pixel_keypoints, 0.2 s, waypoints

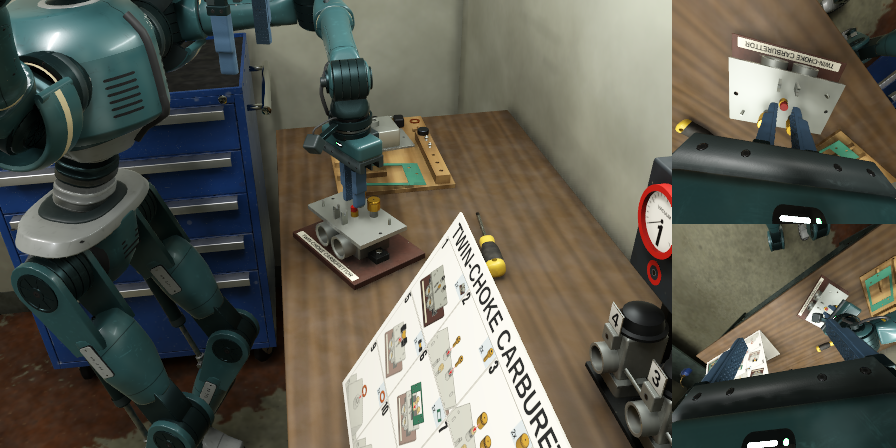R -116 -228 854, 5 84 54, 26 -53 80, 110. L 31 -47 1120, 6 83 55, -55 -43 71, 19. Base. Camera 674, -5 -84 -54

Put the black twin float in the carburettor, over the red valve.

R399115500 L516328510512418509526430511 B500500500
